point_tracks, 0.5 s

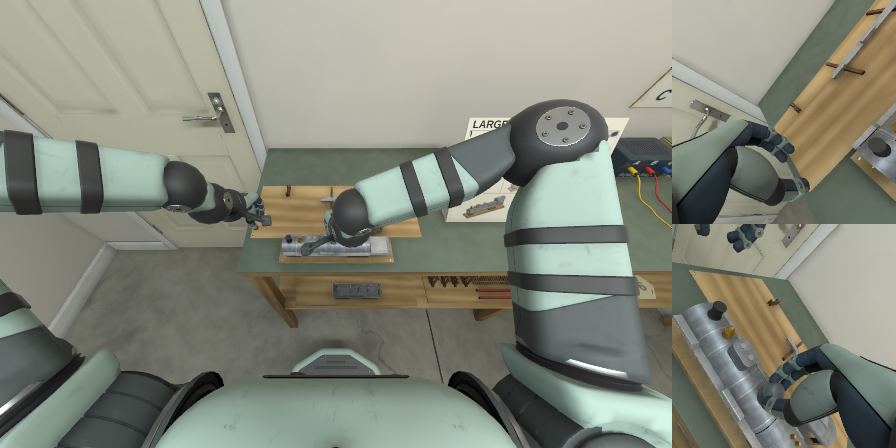R -9 31 591, -2 57 82, -21 -80 56, 14, tips 13 24 104, 20 50 105, 5 52 105, -8 36 47. L -202 -12 581, -1 58 82, 1 82 -58, 30, tips 12 -18 105, 20 -61 105, 5 -60 105, -8 -34 55. Base. Head 0 55. Camera 1455, 0 -57 -82
0: (331.9, 205.6, 0.492)
1: (333.0, 240.3, 0.581)
2: (330.3, 229.5, 0.600)
3: (0.013, 0.024, 0.104)
4: (0.020, 0.050, 0.105)
5: (0.005, 0.052, 0.105)
6: (-0.008, 0.036, 0.047)
10: (240.3, 184.7, 0.483)
11: (254.1, 226.2, 0.566)
12: (257.9, 210.5, 0.595)
13: (0.012, -0.018, 0.105)
14: (0.020, -0.061, 0.105)
15: (0.005, -0.060, 0.105)
16: (-0.008, -0.034, 0.055)
base: (0.000, 0.000, 0.000)
head: (-0.001, 0.961)

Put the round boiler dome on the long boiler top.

0: (332.2, 206.3, 0.495)
1: (332.6, 238.5, 0.588)
2: (331.1, 232.1, 0.599)
3: (0.014, 0.035, 0.101)
4: (0.019, 0.044, 0.103)
5: (0.005, 0.046, 0.103)
6: (-0.008, 0.035, 0.047)
10: (240.4, 184.6, 0.483)
11: (254.1, 226.3, 0.566)
12: (258.0, 210.4, 0.595)
15: (0.005, -0.061, 0.105)
